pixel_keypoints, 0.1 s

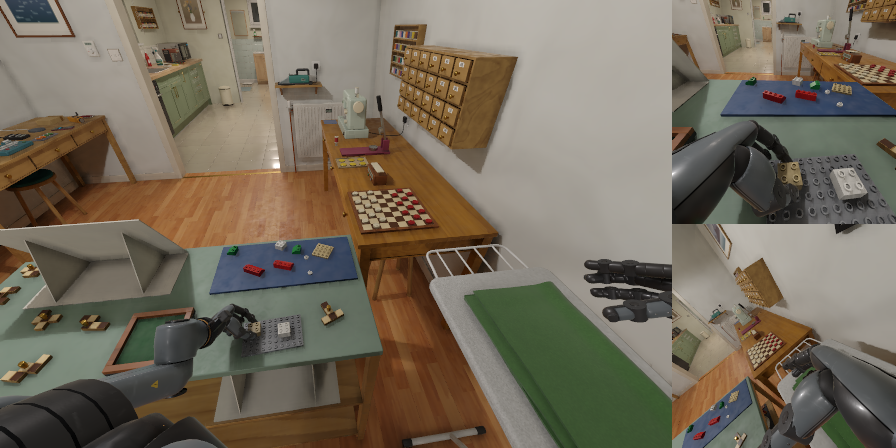R 366 90 356, -78 13 62, 57 -27 78, 96, tips 17 -13 122, 29 106 124, 6 107 125, -18 107 121. L -231 285 717, 58 58 57, 37 43 -82, 14, tips 16 -25 123, 25 -66 125, 6 -45 63, -14 -43 57. Camera 683, 0 -80 -60

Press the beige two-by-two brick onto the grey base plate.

R891600502 L378629500416664495414646504t500501500i500499500m500500500r500500500
